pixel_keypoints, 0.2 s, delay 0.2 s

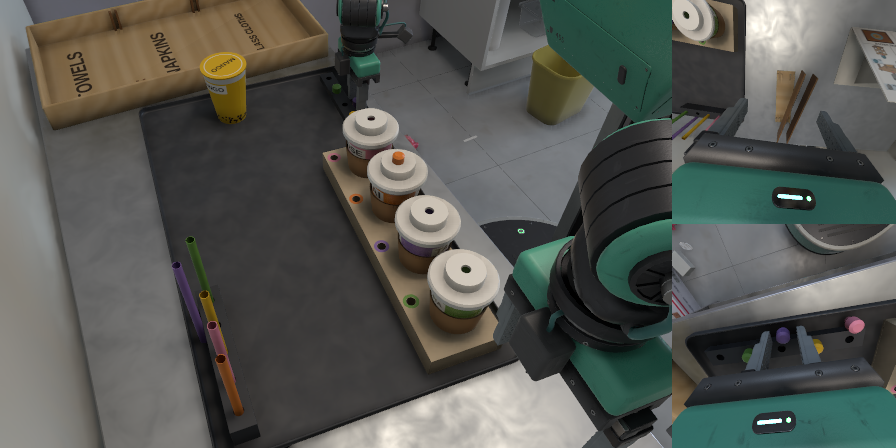R 44 -262 1188, 0 65 76, 35 71 -61, 36. L 163 129 440, 1 64 77, 35 72 -61, 99. Camera 1516, -1 -65 -76

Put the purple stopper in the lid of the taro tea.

R522239501517306495523320506 L760622500
